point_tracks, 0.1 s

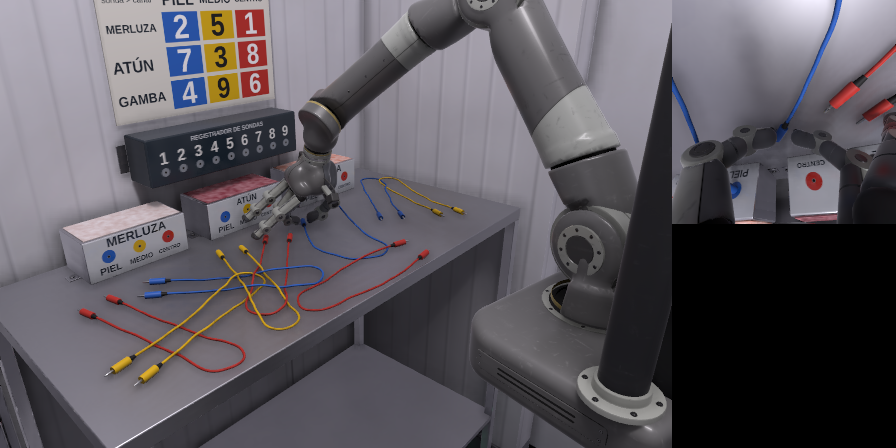R -77 -7 1217, -20 75 63, -88 15 -45, 17, tips 0 -21 158, 30 124 157, 0 19 160, -30 125 157. Base. Camera 475, -2 -92 -39
0: (310.5, 178.6, 1.142)
1: (309.0, 219.0, 1.226)
2: (294.7, 221.4, 1.209)
3: (0.000, -0.021, 0.158)
4: (0.030, 0.124, 0.157)
5: (0.000, 0.019, 0.160)
6: (-0.030, 0.125, 0.157)
base: (0.000, 0.000, 0.000)

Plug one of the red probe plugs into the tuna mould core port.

0: (310.6, 180.1, 1.143)
1: (309.1, 220.3, 1.228)
2: (294.8, 222.7, 1.211)
4: (0.030, 0.125, 0.157)
6: (-0.030, 0.124, 0.157)
